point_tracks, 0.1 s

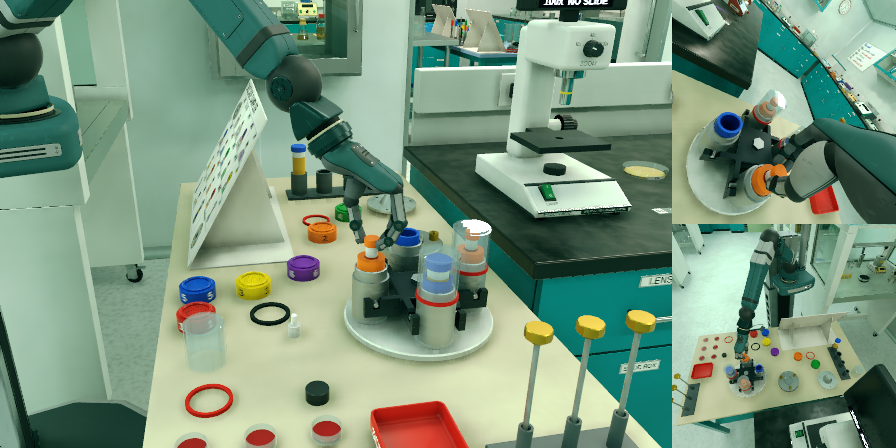R 53 17 843, -1 93 36, 93 14 -33, 17, tips 15 29 125, 22 60 125, 4 61 126. Base. Camera 485, 0 -92 -39
0: (375.3, 152.8, 0.800)
1: (360.0, 233.3, 0.849)
2: (384.8, 237.1, 0.837)
3: (0.015, 0.029, 0.125)
4: (0.022, 0.060, 0.125)
5: (0.004, 0.061, 0.126)
base: (0.000, 0.000, 0.000)

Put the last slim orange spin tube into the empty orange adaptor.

0: (374.2, 144.8, 0.801)
1: (356.4, 225.3, 0.852)
2: (386.4, 229.7, 0.837)
3: (0.015, 0.026, 0.125)
4: (0.021, 0.064, 0.125)
5: (0.004, 0.065, 0.126)
